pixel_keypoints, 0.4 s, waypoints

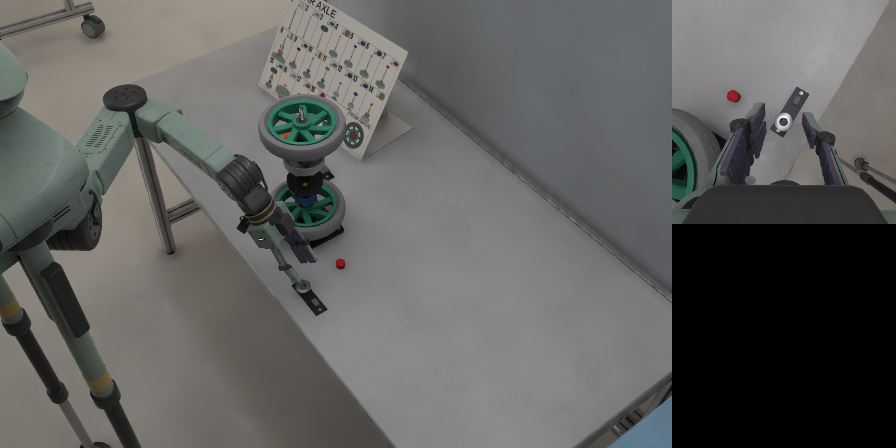R -77 88 1591, 46 72 52, -40 69 -61, 47. Base. Camera 1334, 0 -66 -75

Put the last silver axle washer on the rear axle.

R437526526471567525458601526 B500500500
